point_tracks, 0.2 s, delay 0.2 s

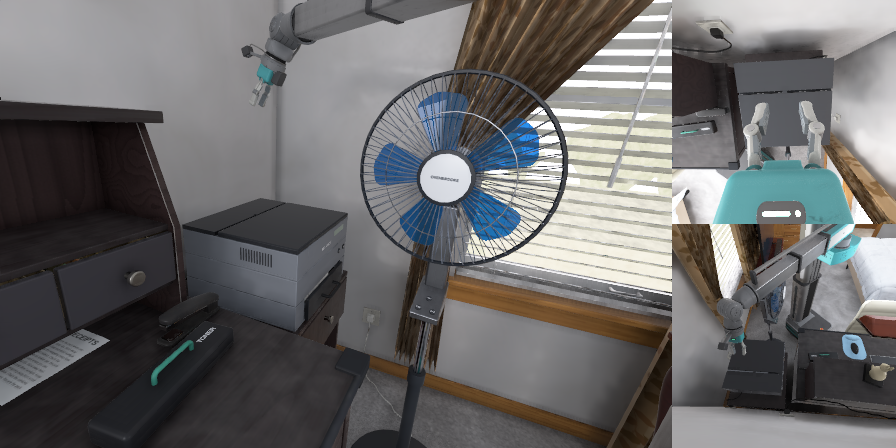R -224 -349 888, -49 76 43, 35 -28 89, 34. Camera 437, 7 -95 -31
0: (273.7, 59.7, 0.837)
1: (251.3, 100.4, 0.864)
2: (262.2, 101.8, 0.912)

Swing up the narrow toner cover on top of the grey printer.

0: (273.2, 78.5, 0.852)
1: (251.5, 118.1, 0.879)
2: (262.2, 118.6, 0.927)
